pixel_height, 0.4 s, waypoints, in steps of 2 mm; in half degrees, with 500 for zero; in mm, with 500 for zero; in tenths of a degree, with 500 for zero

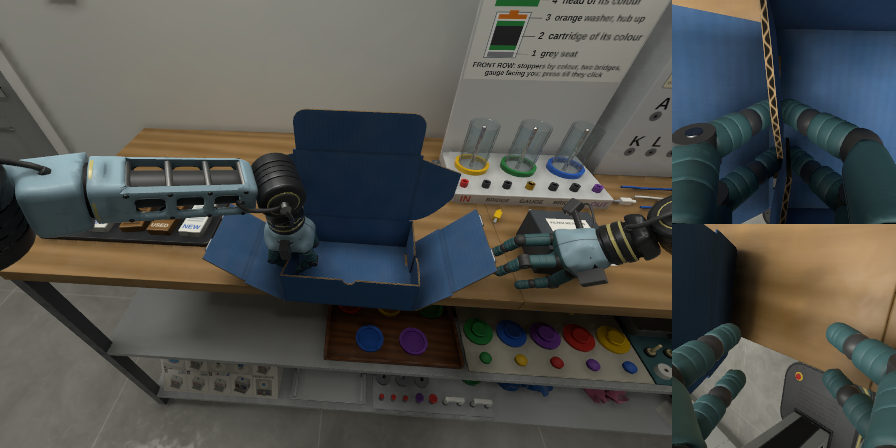R 307 443 346, -64 72 26, 76 65 9, 55, tips 19 -36 131, 19 36 131, -19 36 132, -19 -36 132. L -77 480 399, 2 97 22, 100 0 -8, 0, tips 19 3 130, 19 -9 130, -19 -6 128, -19 7 130. Base. Camera 1350, 0 70 72, 100 0 0

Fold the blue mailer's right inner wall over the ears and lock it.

R468252460506499499499t500500500i500500500m500500500r500500500 L296261429498500500501t499478486i500534476m500528481r500468477 B500500500
